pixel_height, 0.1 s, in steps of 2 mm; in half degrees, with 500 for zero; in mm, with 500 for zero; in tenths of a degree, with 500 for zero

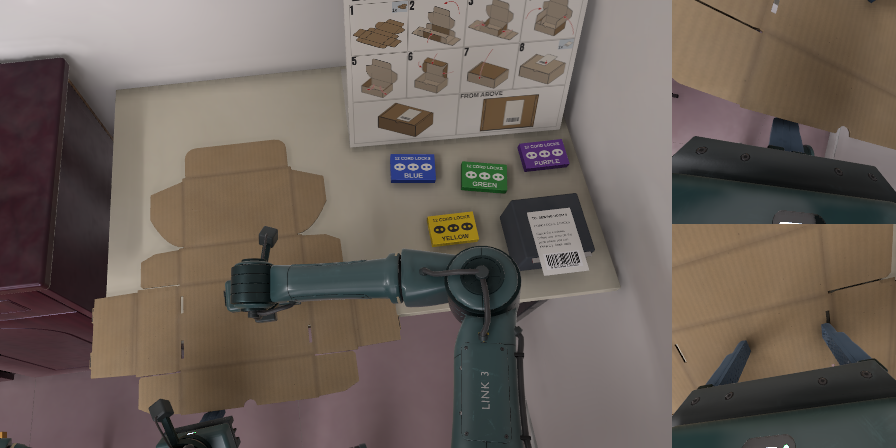R -125 913 241, -2 98 18, 99 0 12, 100. L -212 962 57, 7 84 53, 96 -19 19, 0. Base. Camera 1709, -1 92 38, 100 1 0

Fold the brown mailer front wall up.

R270299392499500501499 L213410386500500500501 B500500500
